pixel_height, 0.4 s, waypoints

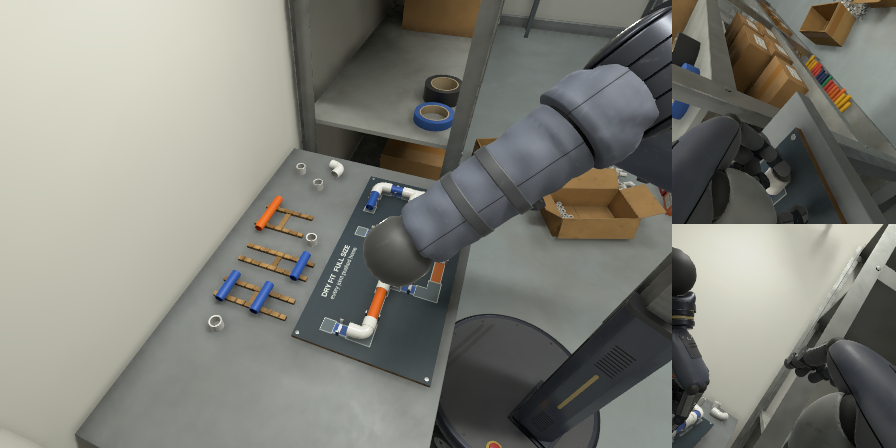R 466 549 736, -86 50 11, -50 -86 6, 96, tips 15 -12 123, 21 106 124, 4 106 125, -13 107 122, -28 104 102. L 291 667 663, -24 97 9, -36 0 -93, 17, tips 15 -24 124, 15 -70 126, 6 -43 74, -10 -40 66, -21 -39 59. Camera 700, -1 73 68, 100 1 0

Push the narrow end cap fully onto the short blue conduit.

R540149151500500500500t500500500i500500500m500500500r500500500l500500500 L452207032500500500501t500500500i500500500m500500500r500500500l500500500
